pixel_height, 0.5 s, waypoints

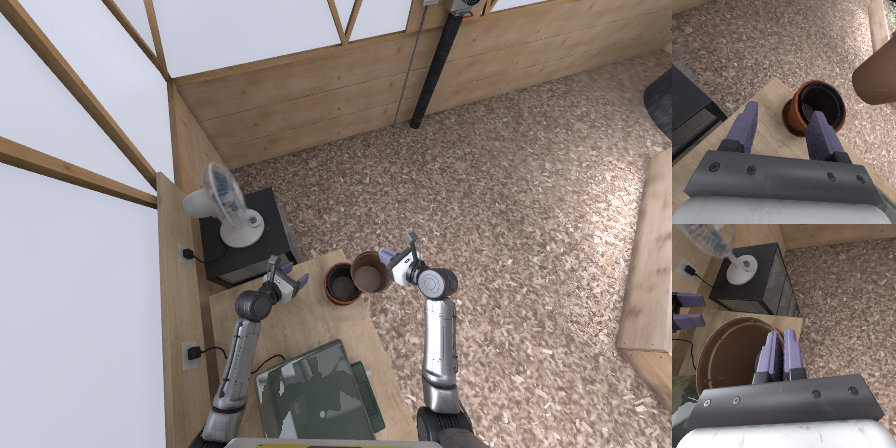R 151 660 214, -59 56 58, 76 13 64, 7. L -128 733 177, 53 57 63, 81 -14 -57, 60. Base. Head 1 64. Camera 1005, 0 90 44, 100 0 0

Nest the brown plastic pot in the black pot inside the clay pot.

R359263258500518500497 L296272273 B500500500 E501499
